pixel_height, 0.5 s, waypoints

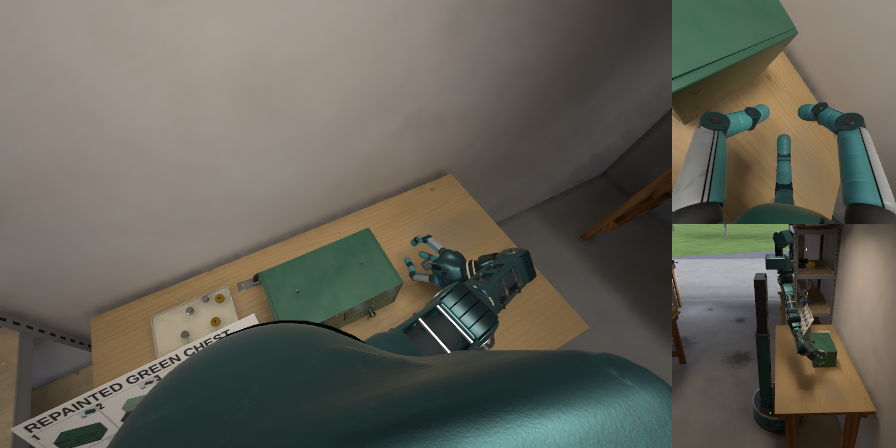R 214 738 380, -48 57 67, 69 -24 69, 40, tips 0 -28 153, 24 14 152, -25 14 152. Base. Head -26 57. Camera 876, 0 84 54, 100 0 0

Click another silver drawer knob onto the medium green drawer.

R378214169458504493501t500500500i500500500m500500500 B501500499 E501500
